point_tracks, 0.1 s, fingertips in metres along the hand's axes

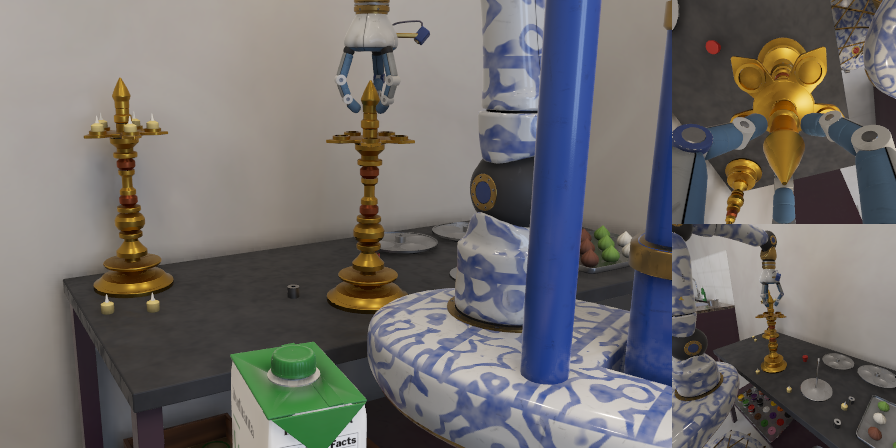R 59 -205 1216, 0 97 23, -32 22 -92, 33, tips 0 -25 146, 22 12 146, -21 12 146. Base. Camera 443, 0 -97 -24
0: (370.4, 30.9, 1.189)
1: (373.6, 102.4, 1.241)
2: (364.9, 104.3, 1.192)
3 thumb: (0.000, -0.025, 0.146)
4 index: (0.022, 0.012, 0.146)
5 middle: (-0.021, 0.012, 0.146)
base: (0.000, 0.000, 0.000)

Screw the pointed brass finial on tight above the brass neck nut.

0: (370.2, 31.1, 1.188)
1: (367.4, 102.6, 1.240)
2: (371.4, 104.5, 1.192)
3 thumb: (0.000, -0.023, 0.146)
4 index: (0.019, 0.011, 0.146)
5 middle: (-0.018, 0.011, 0.146)
